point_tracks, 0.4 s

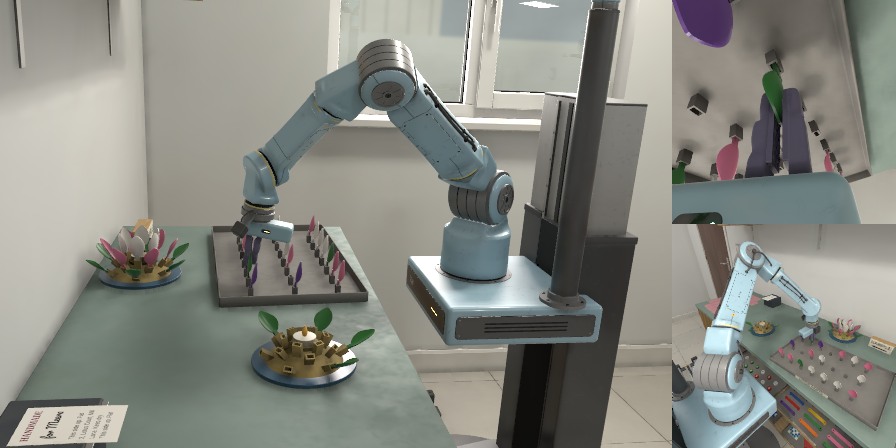R -181 69 1380, -21 94 28, -98 -21 -2, 3. Base. Camera 508, 4 -96 -27
0: (258.7, 201.9, 1.346)
1: (254.2, 257.2, 1.380)
2: (243.3, 254.9, 1.379)
base: (0.000, 0.000, 0.000)

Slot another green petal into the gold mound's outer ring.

0: (258.7, 189.6, 1.339)
1: (253.3, 245.3, 1.373)
2: (243.9, 243.3, 1.373)
